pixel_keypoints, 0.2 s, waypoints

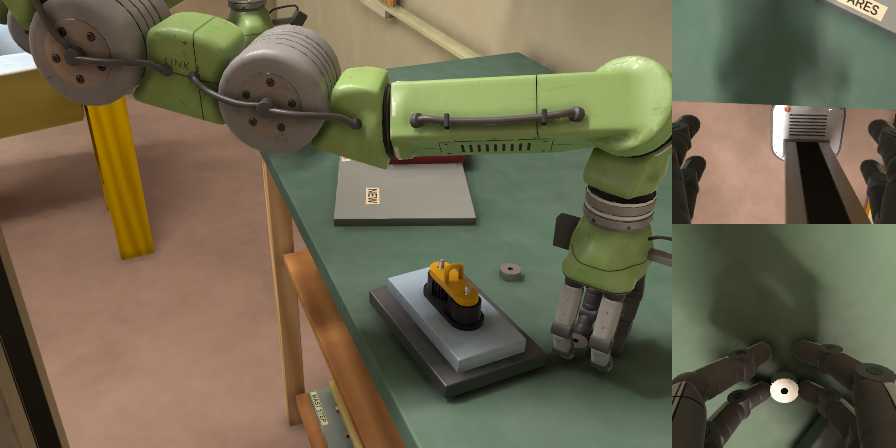R 262 122 721, 4 86 50, -61 42 -67, 17, tips 18 -17 146, 18 16 146, -18 19 147, -18 -19 147. L -128 -199 1142, 3 87 50, 30 47 -83, 126, tips 18 74 147, 18 -74 147, -18 -74 147, -18 74 147. Base. Camera 491, -3 -87 -50

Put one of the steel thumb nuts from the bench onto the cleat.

R773520496762654498747686494t500499500i500501500m500498500r500502500 L413204500430339500412295500 B500500500
